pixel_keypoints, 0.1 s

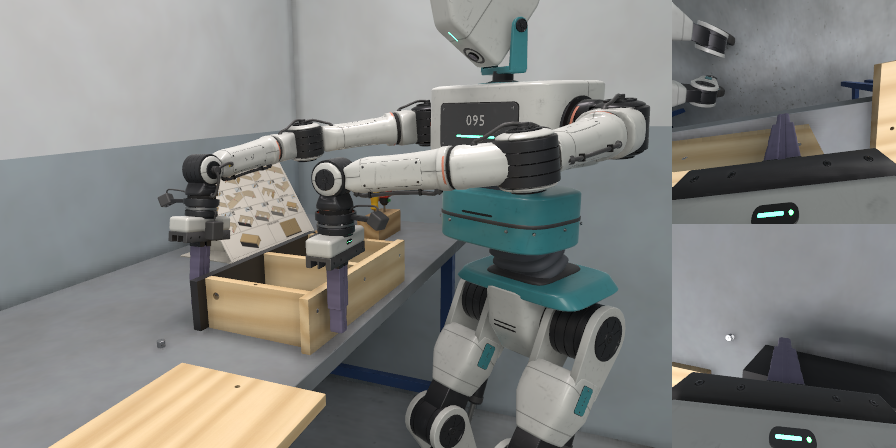R -275 150 1106, -4 100 6, 47 -3 88, 0. L 4 175 963, 2 98 21, -46 20 -86, 0. Base. Camera 420, -3 -98 -21

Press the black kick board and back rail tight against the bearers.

R365521501360611501366609501 L500549502498651499505644504 B500500500
